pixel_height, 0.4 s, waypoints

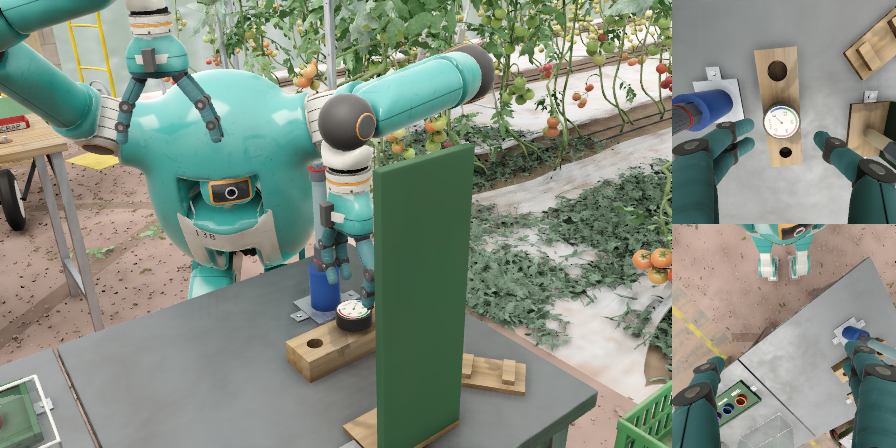R -268 252 902, 0 100 0, 100 0 -1, 126, tips 0 -75 146, 12 74 147, -12 74 147. L 6 435 734, 0 100 0, 47 0 -88, 65, tips 0 42 146, 12 -40 147, -12 -40 147. Base. Camera 542, -2 42 91, 100 4 0

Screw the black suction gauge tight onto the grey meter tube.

R168132291 L353310060500500500501t500501500i500499500m500499500 B500500500
